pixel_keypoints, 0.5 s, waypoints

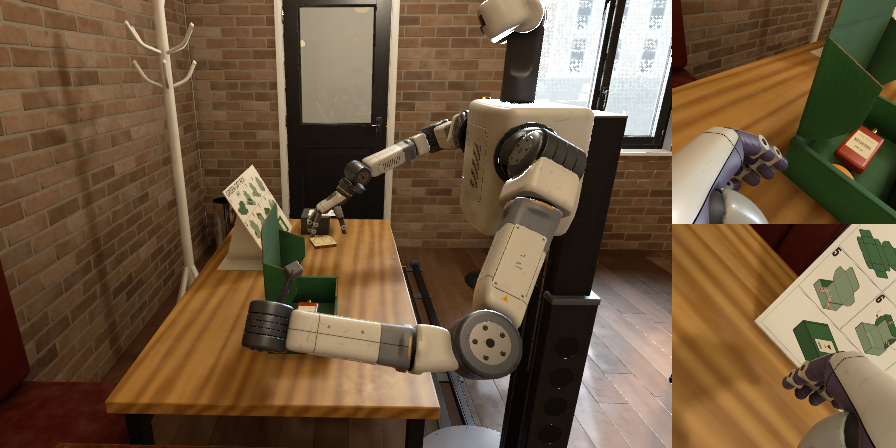R -26 27 1498, 1 94 33, -98 7 -18, 93, tips 15 -7 124, 21 101 125, 4 100 126, -13 101 122, -28 101 104. L -96 221 880, 45 47 76, 82 12 -56, 81, tips 15 1 124, 21 -95 126, 4 -95 125, -13 -96 122, -27 -93 108. Base. Camera 1413, 0 -95 -33

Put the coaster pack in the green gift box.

R485449582502492584470498576t500495499i500504499m500505500r500505500l500504498 L416635500472674498432652502t500500500i500500500m500500500r500500500l499497499 B500500500
